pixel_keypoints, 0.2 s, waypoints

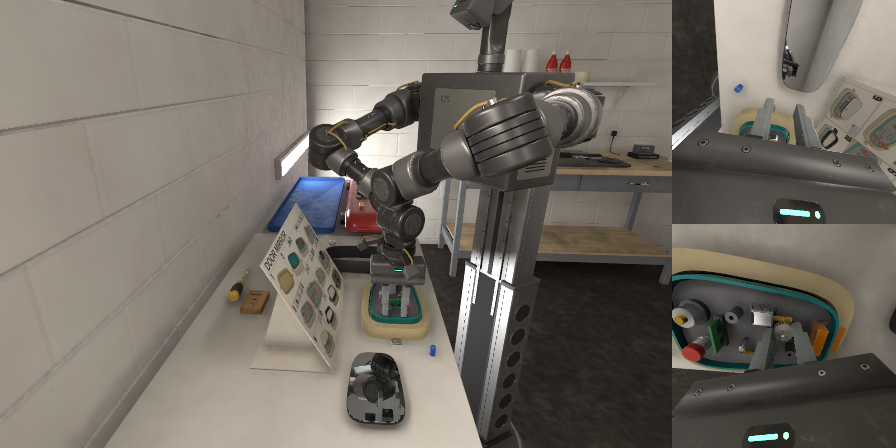R 154 180 1136, -1 93 36, -27 -35 90, 25. L 128 186 862, -1 94 35, -100 -3 7, 29. Base. Camera 625, 0 -94 -35

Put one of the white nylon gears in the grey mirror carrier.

R555535499556599495549586502 L560551500546624500568626501 B500500500
